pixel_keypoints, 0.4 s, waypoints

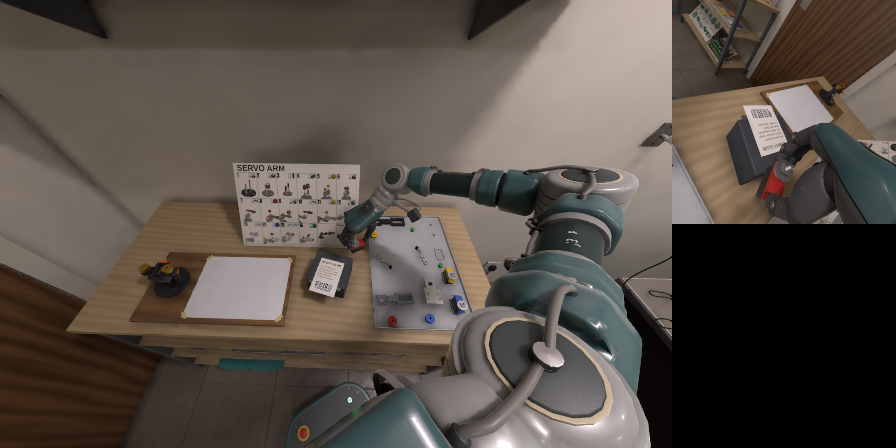R 65 55 680, -4 65 76, -91 29 -30, 36, tips 15 22 124, 24 72 126, 6 72 125, -10 43 56, -22 42 51. Base. Head -29 50. Camera 701, 0 -64 -77

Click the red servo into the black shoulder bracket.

R525485500526522497514529504t501516497i499492499m500493498r500500500l501499501 B558597500 E500500
